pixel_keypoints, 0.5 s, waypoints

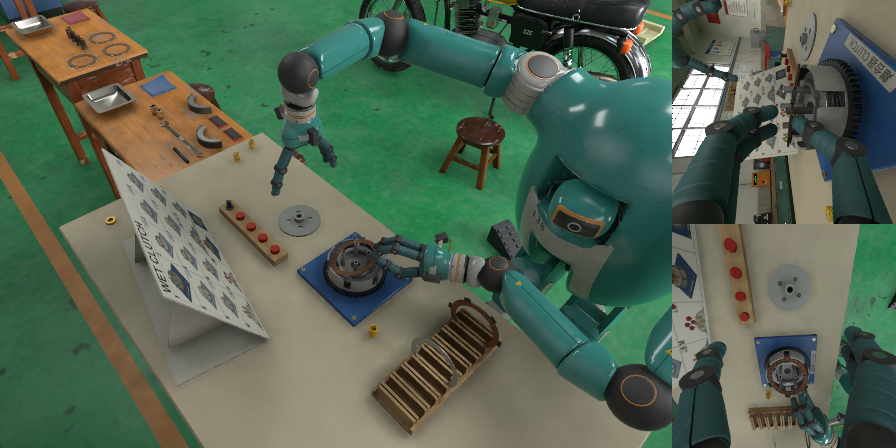R -69 -108 994, -1 68 73, 75 -48 46, 126, tips 0 -75 146, 12 74 147, -12 74 147. L 93 67 978, -93 -13 33, 15 71 69, 15, tips 0 17 145, 12 -14 146, -12 -15 146. Base. Camera 848, 1 -69 -72

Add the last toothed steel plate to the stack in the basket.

R464354500i500500500 L622559448563571456559559459t500498501i500499499m500499499 B500500500
